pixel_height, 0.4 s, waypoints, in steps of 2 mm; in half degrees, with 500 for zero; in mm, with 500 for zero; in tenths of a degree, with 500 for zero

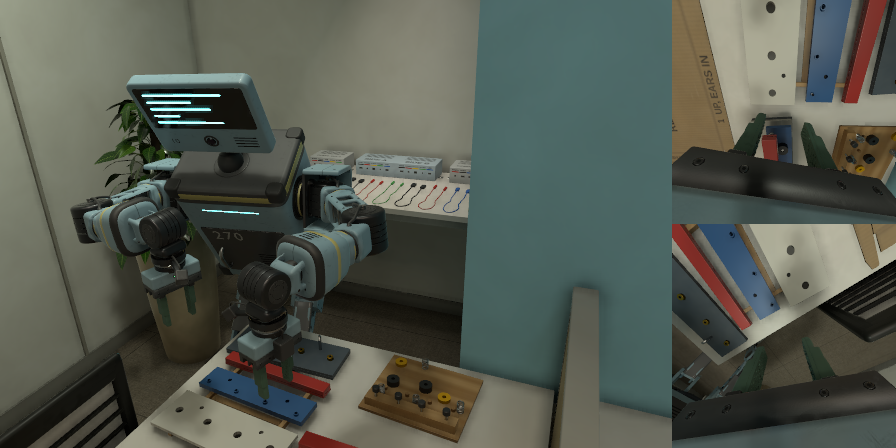R -372 594 960, -2 100 3, -70 1 -71, 50. L -142 633 769, 0 100 1, 65 -1 76, 50. Base. Camera 1547, -2 38 92, 100 5 0

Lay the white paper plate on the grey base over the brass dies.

R150328480497472498500 L284416432499476499500 B500500500
